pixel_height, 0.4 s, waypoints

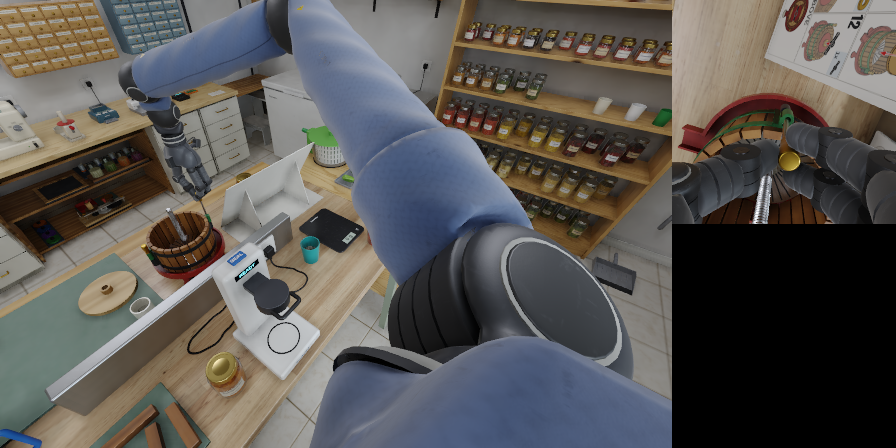R -459 567 752, 0 100 -1, 93 0 -36, 2, tips 0 -14 176, 15 11 178, -15 10 178. Base. Head -53 43. Camera 811, 0 69 73, 100 0 0

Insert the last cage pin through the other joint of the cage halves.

R196193237499500501498t500504498i500496499m500498499 B500500500
